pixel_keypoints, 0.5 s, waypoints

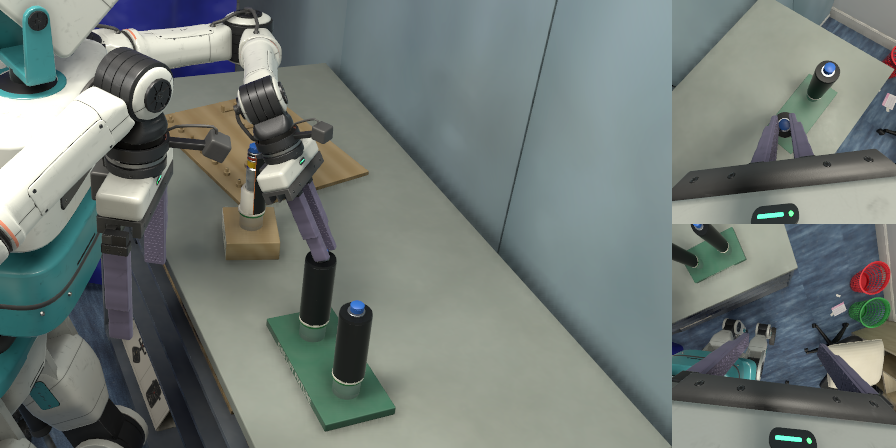R -224 73 1121, -9 82 56, -12 55 -82, 128. L -20 38 1556, 35 85 39, -35 50 -79, 20. Base. Camera 1864, 10 -82 -56

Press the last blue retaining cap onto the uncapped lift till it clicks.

R303463500 L459435500480547497492521504 B500500500
